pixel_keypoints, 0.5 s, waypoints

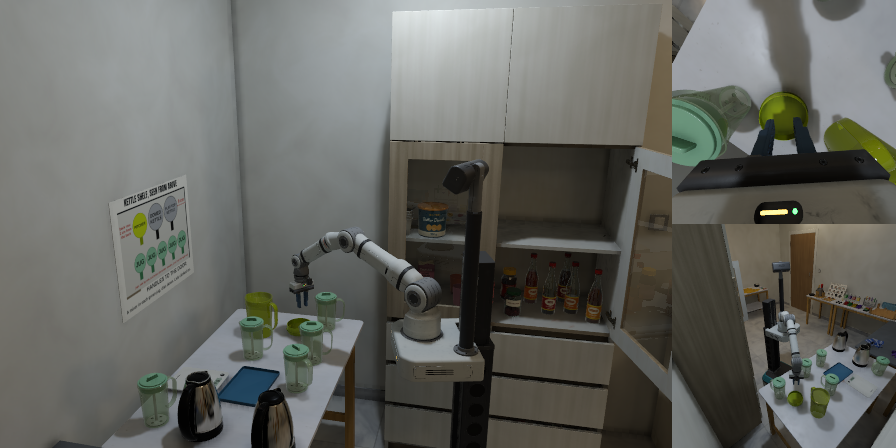R -162 387 2679, 2 96 26, -82 17 -55, 26. Base. Camera 1255, -1 -96 -27

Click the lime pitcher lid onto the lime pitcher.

R458608499461640503457646497 B500500500
